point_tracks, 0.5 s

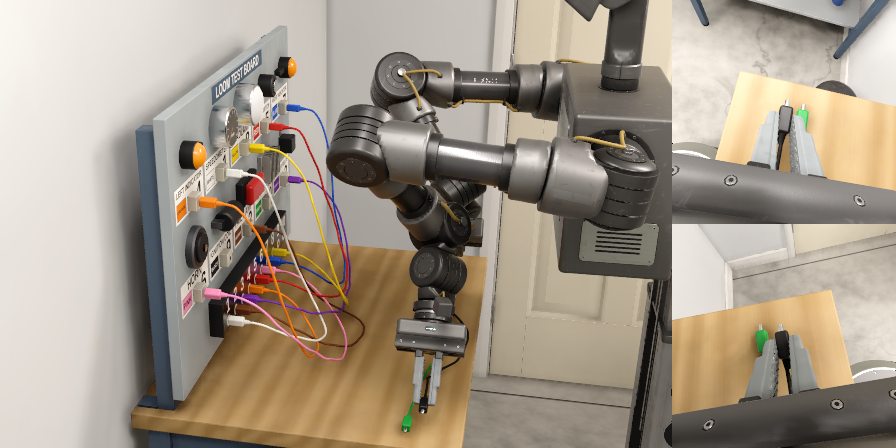R 256 56 2043, 10 44 89, 99 7 -14, 13. L 142 277 1516, -13 95 -28, -98 -8 19, 13. Base. Camera 890, 0 -92 -39
0: (454.9, 224.9, 1.936)
1: (446.4, 248.6, 2.045)
2: (461.7, 249.7, 2.041)
10: (431.6, 322.7, 1.550)
11: (413.5, 395.1, 1.519)
12: (434.0, 397.5, 1.513)
base: (0.000, 0.000, 0.000)

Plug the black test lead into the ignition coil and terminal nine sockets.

0: (440.6, 214.7, 1.868)
1: (411.0, 244.6, 1.959)
2: (419.1, 243.5, 1.968)
10: (400.4, 263.2, 1.567)
11: (378.0, 332.4, 1.571)
12: (389.2, 335.5, 1.563)
